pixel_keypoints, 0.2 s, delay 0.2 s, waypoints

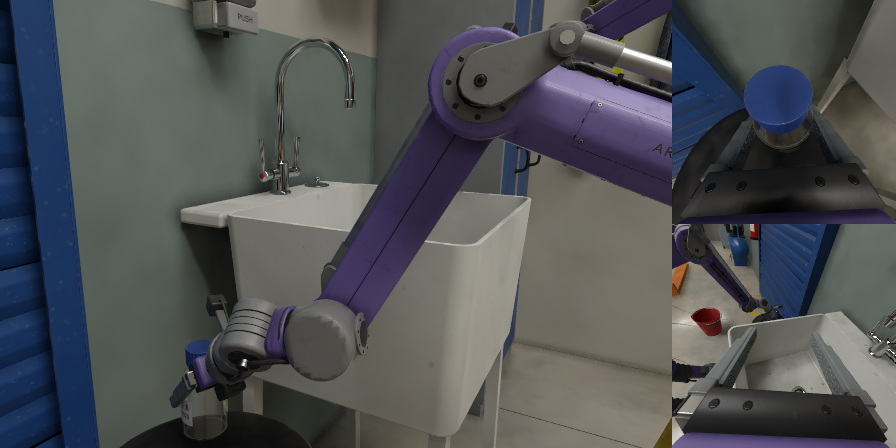R 247 -243 947, -75 49 -45, -61 -23 76, 80. L -214 264 776, -47 53 71, 78 -13 61, 67. Camera 491, 1 -98 -21

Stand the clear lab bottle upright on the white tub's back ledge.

R663278500 L388679491386709488339732495
